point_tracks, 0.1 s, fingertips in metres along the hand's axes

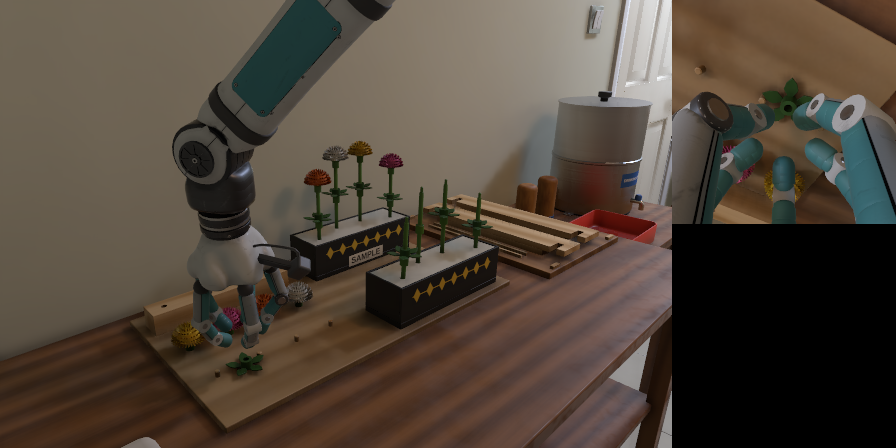R -126 137 695, 3 88 47, -98 11 -15, 33, tips 0 -25 147, 23 -7 146, 15 20 146, -14 20 147, -23 -8 146. Base. Camera 441, -2 -94 -34
0: (229.2, 248.9, 0.638)
1: (260.5, 323.5, 0.699)
2: (220.1, 329.2, 0.691)
3 thumb: (0.000, -0.025, 0.147)
4 index: (0.023, -0.007, 0.146)
5 middle: (0.015, 0.020, 0.146)
6 ring: (-0.014, 0.020, 0.147)
7 little: (-0.023, -0.008, 0.146)
base: (0.000, 0.000, 0.000)

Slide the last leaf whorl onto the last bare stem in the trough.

0: (229.8, 253.2, 0.640)
1: (261.0, 327.3, 0.701)
2: (220.3, 333.1, 0.693)
3 thumb: (0.000, -0.024, 0.147)
4 index: (0.023, -0.007, 0.147)
5 middle: (0.014, 0.020, 0.147)
6 ring: (-0.015, 0.020, 0.147)
7 little: (-0.024, -0.007, 0.146)
